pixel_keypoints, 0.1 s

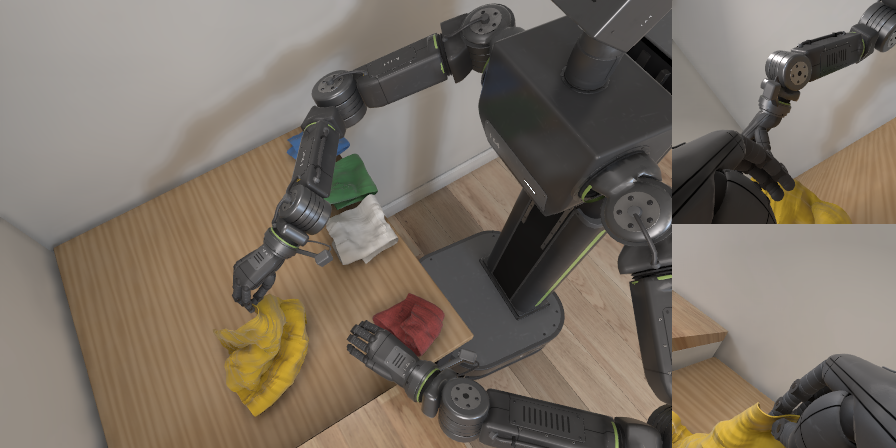R -149 145 840, -16 76 63, -79 28 -54, 0, tips 12 43 100, 18 48 106, 3 45 104, -10 41 102, -23 42 92. L 59 199 808, -38 2 93, 69 67 27, 30, tips 13 -18 104, 18 -61 105, 4 -60 105, -10 -61 103, -23 -63 92. Base. Camera 1802, -9 -48 -87

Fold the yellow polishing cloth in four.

R421546500424613502412621499t505522485i498477489m501492496r500500500 L567692500541679499524655501t500500500i500500500m500500500r500499500l500500500 B500500500
